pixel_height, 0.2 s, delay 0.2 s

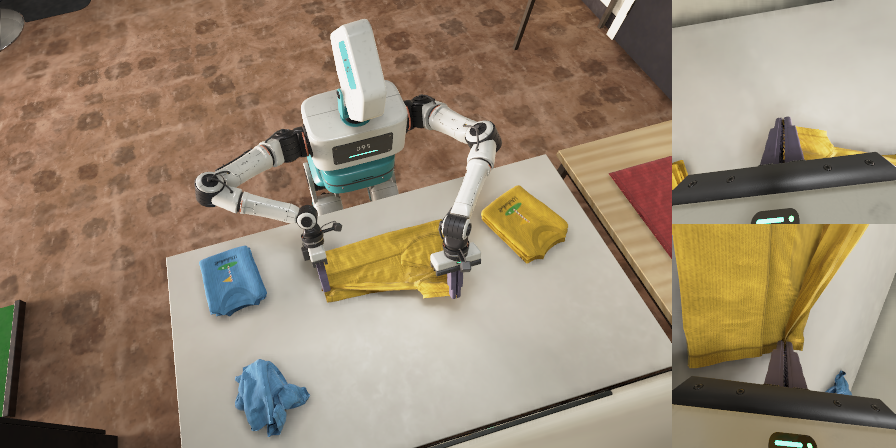R -125 1324 504, 15 82 -56, 22 -58 -79, 3. L 268 1232 440, 10 93 -36, -96 0 -27, 3. Base. Camera 1344, -6 87 49, 100 7 0

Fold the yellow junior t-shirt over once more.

R325286020500500500499 L449283110494500498497 B500500500
